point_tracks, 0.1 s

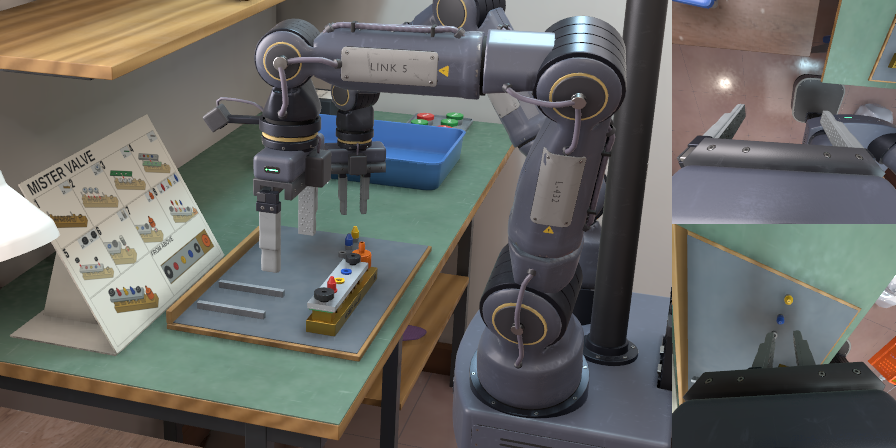R 32 -32 2097, -1 93 35, 99 -4 14, 26. L -54 21 1311, -2 93 36, 31 -34 89, 110. Base. Camera 1630, 2 -93 -36
0: (353.5, 144.5, 2.055)
1: (340.1, 206.5, 2.094)
2: (364.5, 205.5, 2.101)
10: (289.1, 142.9, 1.268)
11: (307.5, 222.2, 1.369)
12: (268.6, 261.6, 1.254)
base: (0.000, 0.000, 0.000)

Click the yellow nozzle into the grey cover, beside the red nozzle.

0: (357.0, 145.7, 2.093)
1: (343.3, 206.6, 2.131)
2: (367.0, 205.4, 2.140)
